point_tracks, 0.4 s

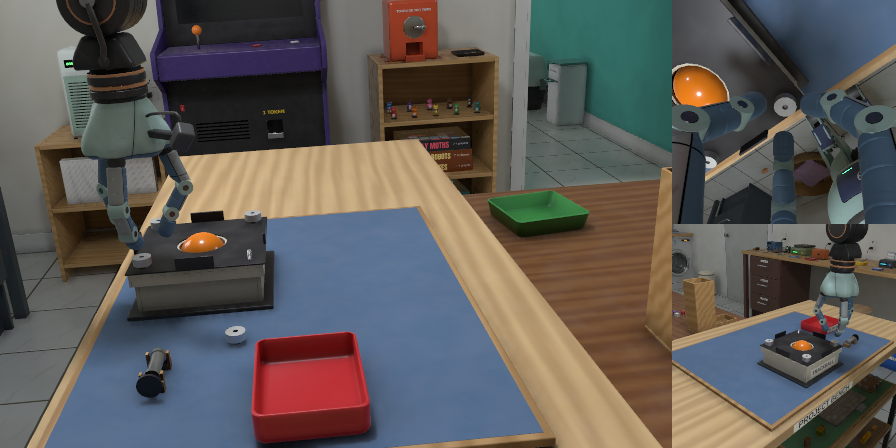R -219 6 803, 6 94 35, -91 20 -37, 31, tips 0 -24 147, 20 11 146, -20 11 147. Base. Camera 388, -6 -94 -35
0: (123.9, 123.9, 0.761)
1: (163.9, 223.7, 0.812)
2: (118.4, 232.7, 0.794)
3: (0.000, -0.024, 0.147)
4: (0.020, 0.011, 0.146)
5: (-0.020, 0.011, 0.147)
base: (0.000, 0.000, 0.000)

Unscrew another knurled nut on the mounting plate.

0: (120.0, 132.1, 0.770)
1: (160.1, 231.9, 0.816)
2: (114.0, 237.7, 0.807)
5: (-0.021, 0.012, 0.147)
